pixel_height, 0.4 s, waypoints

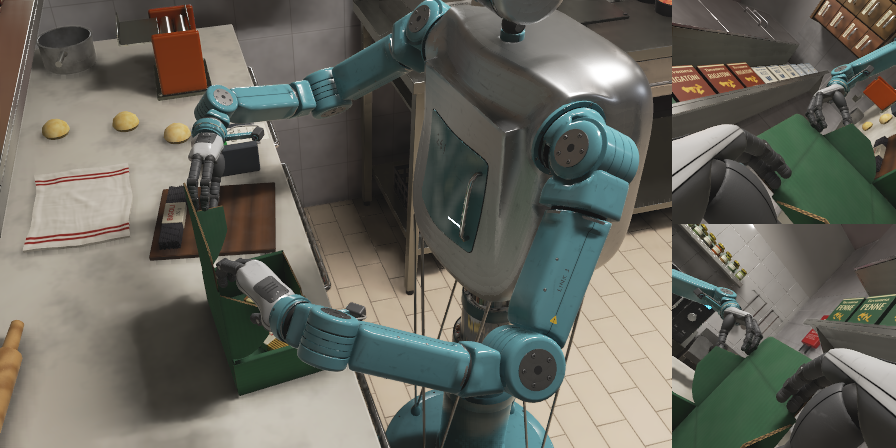R -251 761 1027, -4 76 -65, -7 -65 -75, 54, tips 18 13 125, 21 81 125, 4 82 125. L -163 761 788, -45 75 48, 54 66 -53, 56, tips 15 -10 124, 21 -82 125, 4 -81 125. Base. Camera 987, -2 62 78, 100 3 0

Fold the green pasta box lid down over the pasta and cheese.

R199199224494509471501t497499500i500500500m500500500 L240308225523491481499t500500500i500500500m500500500 B499500500
